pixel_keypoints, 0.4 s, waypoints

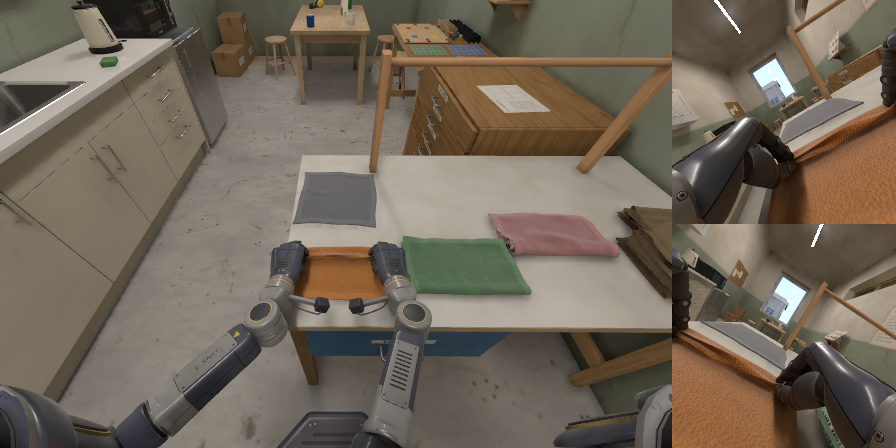R 99 88 717, -16 5 99, 0 -100 5, 0, tips 15 40 124, 18 55 127, 3 51 126, -13 50 122, -28 52 109. L -87 87 716, 16 5 99, 1 100 -5, 0, tips 16 -38 124, 22 -54 127, 6 -53 126, -13 -50 122, -29 -52 110. Base. Head 0 48. Camera 1418, 0 -67 -74

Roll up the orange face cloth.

R550534509536567486535533513t500478499i503520498m502524499r501521499l501522500 L453533510466565487467532513t499520500i499479498m499479499r499477500l500478500 B500500500 E500500
